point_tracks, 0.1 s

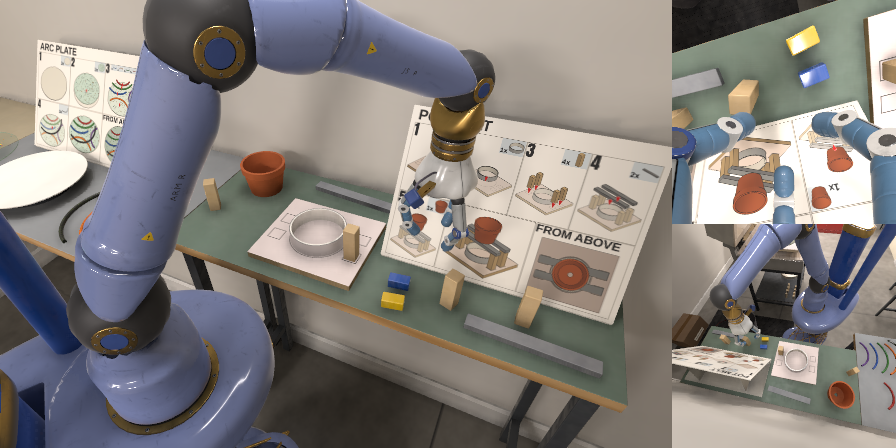R 167 10 690, 2 76 65, -32 -61 73, 51, tips 0 -34 147, 29 17 147, -29 17 147. Base. Camera 606, -3 -76 -65
0: (446.7, 167.6, 0.613)
1: (446.4, 242.6, 0.665)
2: (425.1, 216.0, 0.716)
3: (0.000, -0.034, 0.147)
4: (0.029, 0.017, 0.147)
5: (-0.029, 0.017, 0.147)
base: (0.000, 0.000, 0.000)

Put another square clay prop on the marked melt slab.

0: (483.4, 174.4, 0.592)
1: (480.9, 251.5, 0.643)
2: (456.6, 223.5, 0.696)
4: (0.028, 0.016, 0.147)
5: (-0.029, 0.016, 0.147)
